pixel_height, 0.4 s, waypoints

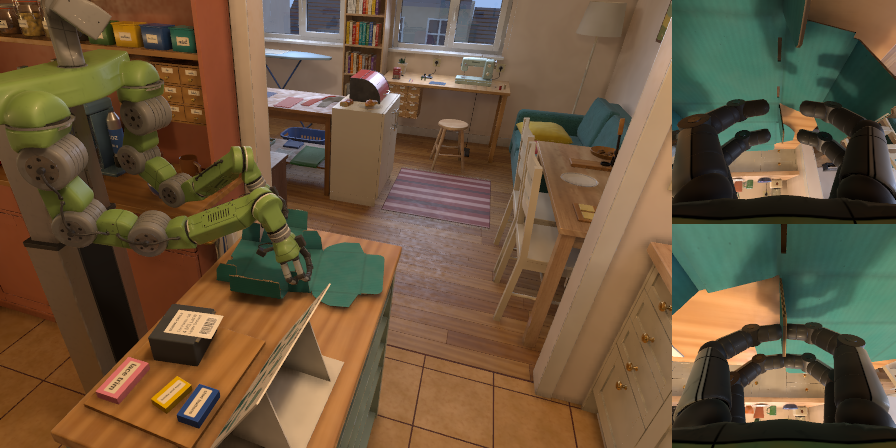R -67 755 966, 42 91 -4, 10 0 100, 0, tips 19 -8 129, 18 6 131, -18 5 130, -18 -6 129. L -161 720 1203, 43 90 2, 10 -7 99, 29, tips 18 23 131, 18 -22 130, -18 -22 130, -18 23 131. Base. Camera 808, 2 51 86, 100 -3 0

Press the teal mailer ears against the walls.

R300277052499502499500t500514490i500476480m500477483r500522484 L280224088500500500499t500500500i500500500m500499501r500500500 B500500500
